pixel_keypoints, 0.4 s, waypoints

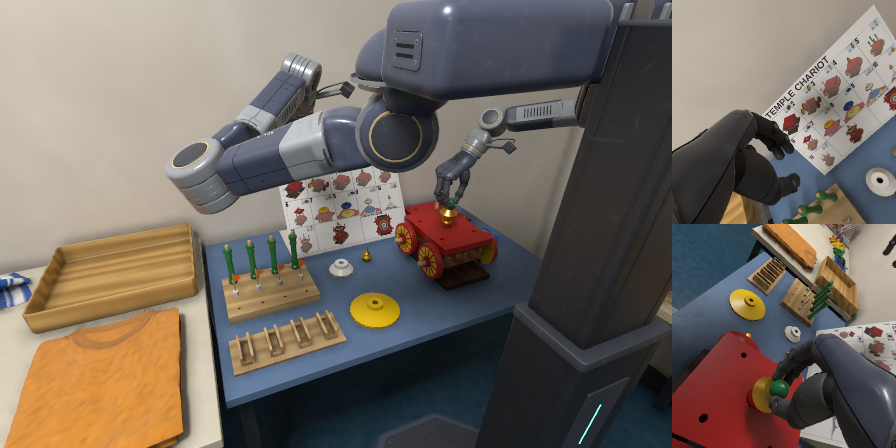R 326 -66 1027, 2 87 49, -93 19 -31, 16, tips 15 29 124, 24 60 125, 7 61 126, -10 43 56, -22 42 51. L -73 -174 918, 2 87 50, 19 48 -85, 24, tips 15 -27 125, 24 -66 125, 6 -66 125, -10 -41 66, -21 -39 60. Base. Camera 625, -2 -87 -49

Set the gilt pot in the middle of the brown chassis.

R619408504616466502609469506t501523492i498490496m499489495r500500500l501499500 L467325500471402496469392503t500501500m500500500l500500500 B500499500
